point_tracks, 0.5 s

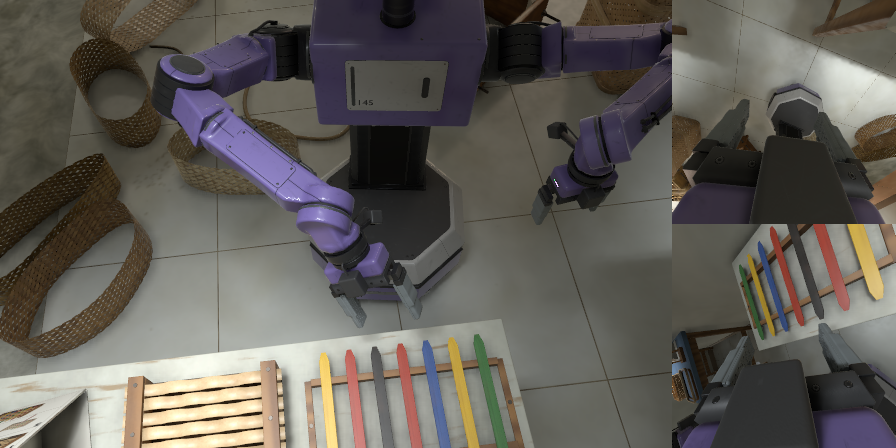R 83 145 946, 47 77 42, -83 22 52, 94. L 417 -28 1059, 5 48 88, -97 24 -7, 94. Base. Camera 1835, -5 -48 -88
0: (351.7, 256.6, 0.895)
1: (417.1, 306.6, 0.916)
2: (356.1, 316.6, 0.975)
10: (585.3, 171.1, 0.953)
11: (534.1, 215.0, 1.054)
12: (592.9, 200.3, 1.063)
base: (0.000, 0.000, 0.000)

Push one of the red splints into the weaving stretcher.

0: (339.5, 265.5, 0.889)
1: (382.7, 324.2, 0.942)
2: (313.0, 333.0, 0.943)
10: (585.4, 171.2, 0.953)
11: (534.2, 215.0, 1.055)
12: (592.9, 200.4, 1.063)
